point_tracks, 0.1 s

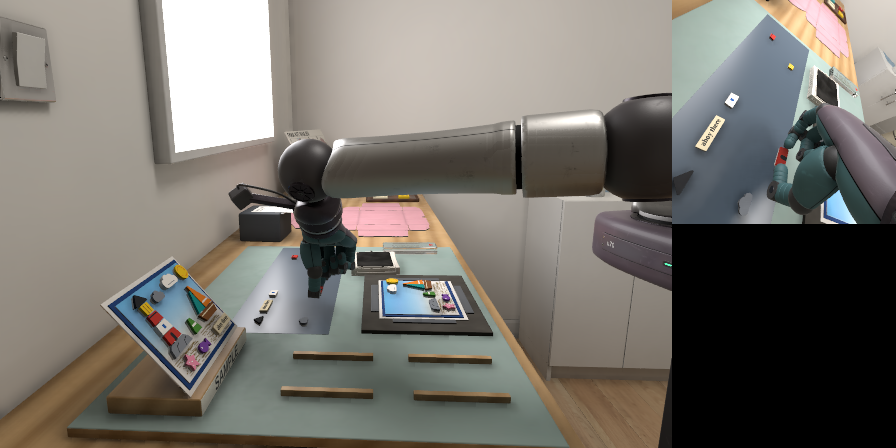R -25 108 729, 2 97 24, 16 -24 96, 11, tips 18 28 106, 17 65 108, 7 43 68, -10 41 61, -21 40 55. Base. Camera 1123, -2 -98 -22
0: (317.1, 217.2, 0.699)
1: (317.2, 295.7, 0.714)
2: (321.1, 288.1, 0.743)
3: (0.018, 0.028, 0.106)
4: (0.017, 0.065, 0.108)
5: (0.007, 0.043, 0.068)
6: (-0.010, 0.041, 0.061)
7: (-0.021, 0.040, 0.055)
base: (0.000, 0.000, 0.000)

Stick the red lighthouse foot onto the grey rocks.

0: (356.1, 208.1, 0.689)
1: (355.6, 287.6, 0.705)
2: (357.7, 280.8, 0.732)
3: (0.017, 0.030, 0.105)
4: (0.018, 0.062, 0.107)
